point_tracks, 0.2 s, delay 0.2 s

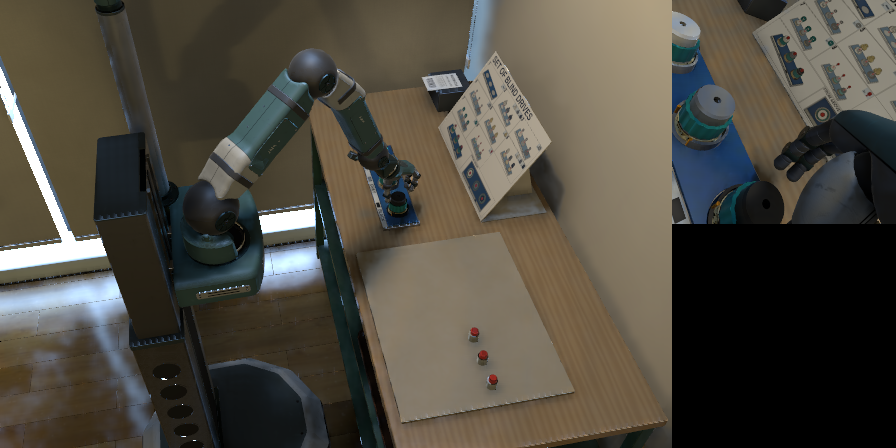R 171 -87 1950, 1 69 72, 77 -47 43, 61, tips 15 9 125, 24 85 126, 6 85 125. Base. Camera 1434, -1 -69 -72
0: (400.0, 157.7, 1.863)
1: (386.7, 197.8, 1.932)
2: (408.5, 184.4, 1.967)
3: (0.015, 0.009, 0.125)
4: (0.024, 0.085, 0.126)
5: (0.006, 0.085, 0.125)
base: (0.000, 0.000, 0.000)

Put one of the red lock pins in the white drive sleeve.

0: (412.0, 167.4, 1.797)
1: (400.6, 205.5, 1.874)
2: (417.5, 197.3, 1.894)
3: (0.015, 0.021, 0.125)
4: (0.024, 0.072, 0.126)
5: (0.006, 0.072, 0.125)
